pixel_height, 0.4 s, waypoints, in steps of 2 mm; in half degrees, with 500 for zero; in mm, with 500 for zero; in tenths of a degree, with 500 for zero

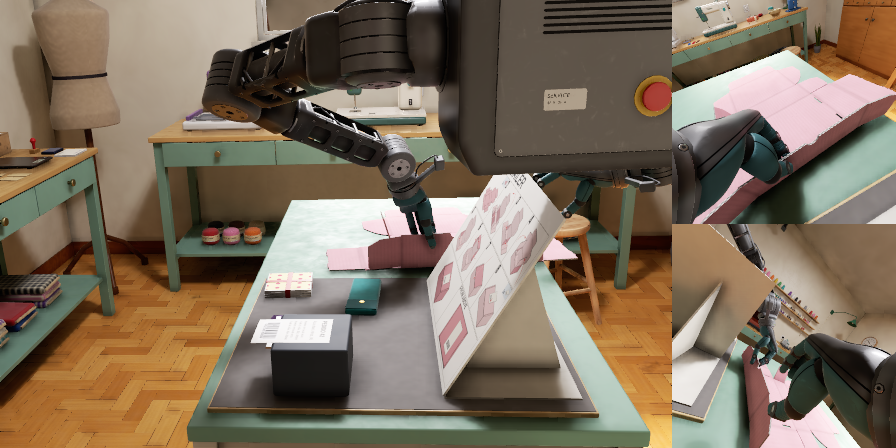R 417 402 1323, -55 81 19, -77 -59 26, 47, tips 16 16 125, 21 78 126, 4 78 125, -13 78 122. L 187 480 1353, 28 94 -21, -14 -17 -97, 0, tips 15 -39 124, 20 -53 125, 4 -51 124, -12 -49 120. Base. Camera 1362, -1 31 95, 100 3 0

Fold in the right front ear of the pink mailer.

R546207479500500500499t500500500i500500500m500500500r500501500 L432241440500500500500t503474488i499517493m500505498r500500500 B500500500
